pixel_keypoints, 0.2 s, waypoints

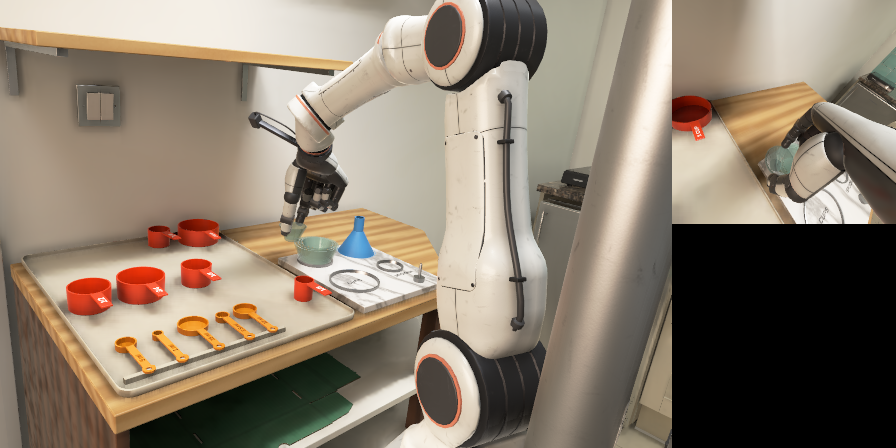R -89 -5 1116, -30 89 34, 31 -25 92, 35, tips 21 27 176, 21 104 178, 9 63 94, -14 59 84, -30 58 76. Base. Camera 1328, 9 -95 -30

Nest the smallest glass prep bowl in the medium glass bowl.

R491418514473498522480490508t501505500i500495499m500500500r500500500l500500501
